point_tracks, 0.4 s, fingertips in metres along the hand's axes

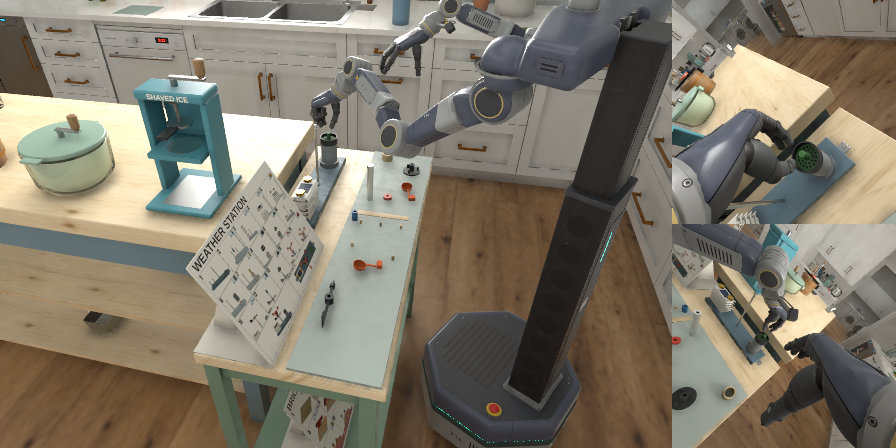R 212 -494 1609, -15 81 57, -97 0 -25, 96, tips 15 -12 123, 21 106 124, 4 106 125, -13 107 122, -28 104 102. L -31 -329 1629, 0 78 63, 88 29 -36, 19, tips 14 -28 124, 25 -60 126, 7 -63 125, -10 -42 57, -22 -41 51. Base. Camera 1705, -2 -80 -61
0: (409.1, 32.4, 1.541)
1: (417.1, 71.8, 1.624)
2: (383.5, 69.1, 1.595)
3 thumb: (0.015, -0.012, 0.123)
4 index: (0.021, 0.106, 0.124)
5 middle: (0.004, 0.106, 0.125)
6 ring: (-0.013, 0.107, 0.122)
7 little: (-0.028, 0.104, 0.102)
10: (325.0, 87.7, 1.553)
11: (330.7, 123.8, 1.622)
12: (320.4, 121.2, 1.636)
13 thumb: (0.014, -0.028, 0.124)
14 index: (0.025, -0.060, 0.126)
15 middle: (0.007, -0.063, 0.125)
16 ring: (-0.010, -0.042, 0.057)
17 little: (-0.022, -0.041, 0.051)
base: (0.000, 0.000, 0.000)

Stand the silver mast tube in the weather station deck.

0: (409.0, 32.4, 1.540)
1: (417.0, 71.8, 1.623)
2: (383.4, 69.1, 1.594)
10: (336.4, 94.5, 1.488)
11: (343.8, 133.1, 1.549)
12: (330.2, 128.3, 1.575)
13 thumb: (0.015, -0.022, 0.124)
14 index: (0.024, -0.072, 0.126)
15 middle: (0.007, -0.070, 0.125)
16 ring: (-0.010, -0.042, 0.063)
17 little: (-0.022, -0.040, 0.058)
